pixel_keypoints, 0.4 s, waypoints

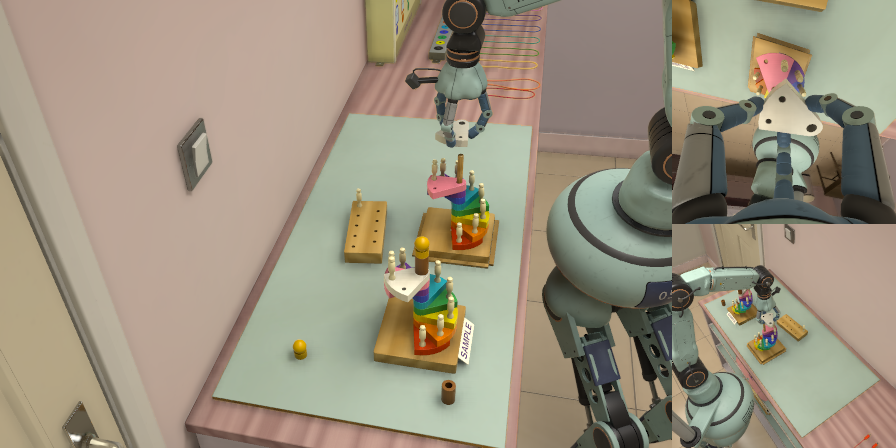R 236 -178 1354, 5 78 63, 49 -57 66, 47, tips 0 -33 146, 31 18 146, -22 13 146. Base. Camera 978, -7 -78 -62

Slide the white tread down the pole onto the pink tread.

R616301479601392490622379473t500525490i468482484m531482480
